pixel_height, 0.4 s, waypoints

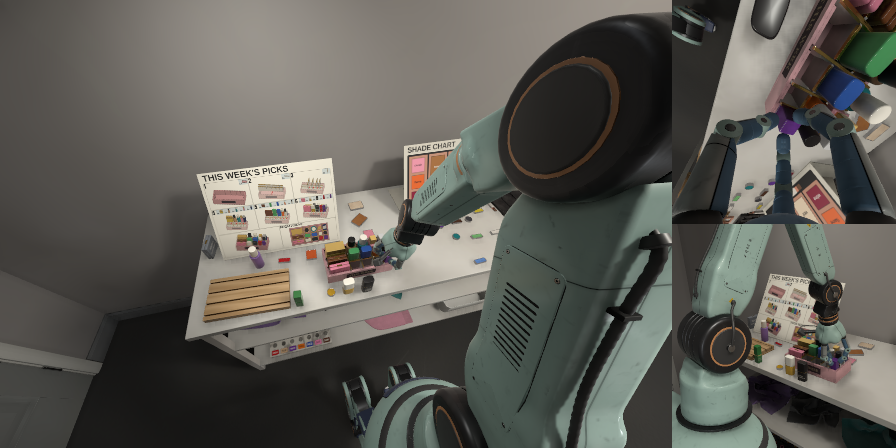R 170 609 377, -4 97 22, -19 -22 96, 23, tips 0 -15 146, 19 10 148, -19 10 148. Base. Camera 693, 0 77 64, 100 0 0

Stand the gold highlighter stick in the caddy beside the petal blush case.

R389255083500500500505t500499500i503503499m498502499
